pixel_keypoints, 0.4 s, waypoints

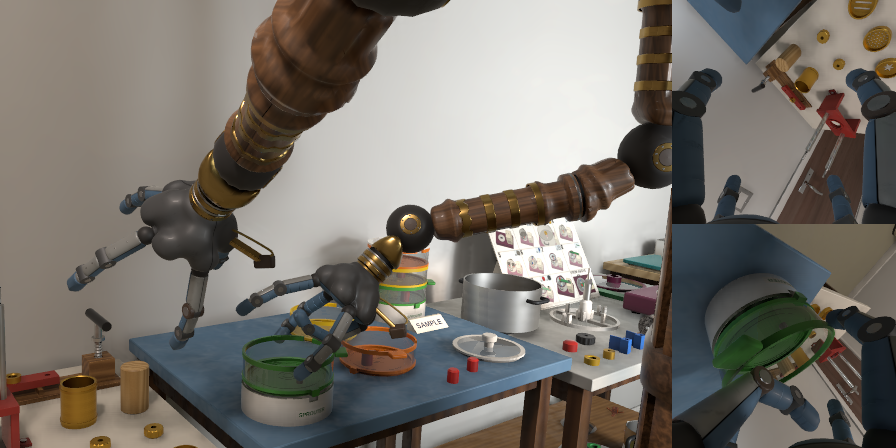R -71 209 1103, -70 71 -8, -66 -68 -30, 56, tips 0 34 122, 83 -1 181, 0 110 179, -85 0 181. L -263 66 956, -57 52 64, 42 85 -32, 195, tips 0 110 179, 110 0 179, 0 -110 179, -110 0 179. Base. Camera 480, 5 -99 -16

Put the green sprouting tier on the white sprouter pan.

R506616500471714500442674501t500500500i484500500m500500500r515500500 L353503500 B500500500
